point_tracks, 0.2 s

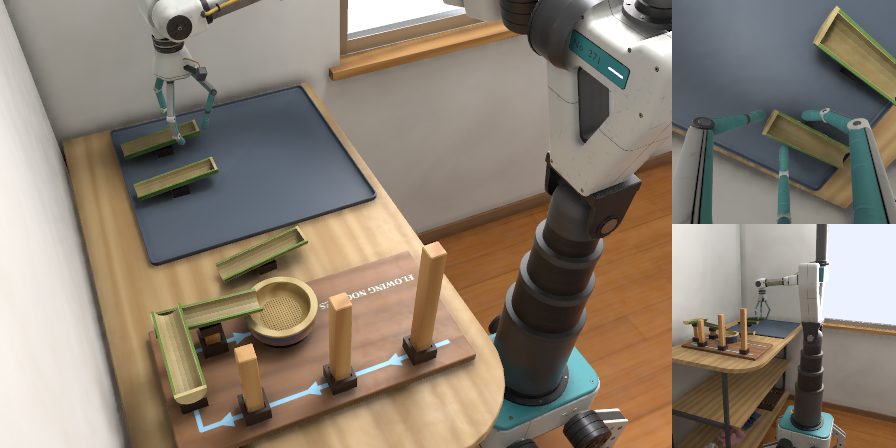R -328 -208 1460, 0 71 71, -92 28 -28, 64, tips 0 -39 199, 33 19 200, -33 19 200. Base. Camera 1726, 0 -70 -71
0: (175.7, 81.2, 1.374)
1: (203.7, 123.4, 1.471)
2: (166.3, 132.8, 1.448)
3: (0.000, -0.039, 0.199)
4: (0.033, 0.019, 0.200)
5: (-0.033, 0.019, 0.200)
base: (0.000, 0.000, 0.000)

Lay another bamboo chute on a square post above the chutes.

0: (175.8, 81.1, 1.374)
1: (201.5, 124.0, 1.470)
2: (168.7, 132.2, 1.449)
3: (0.000, -0.034, 0.199)
4: (0.028, 0.016, 0.200)
5: (-0.028, 0.017, 0.200)
